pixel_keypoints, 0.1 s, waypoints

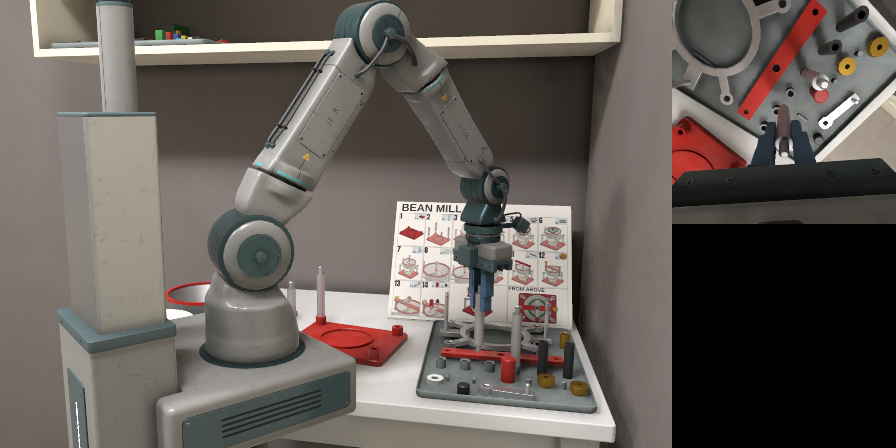R 272 149 1216, 0 98 17, 48 15 -86, 17. Base. Camera 495, 0 -98 -17

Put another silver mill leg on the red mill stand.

R595512515591603509597606521 B501500500
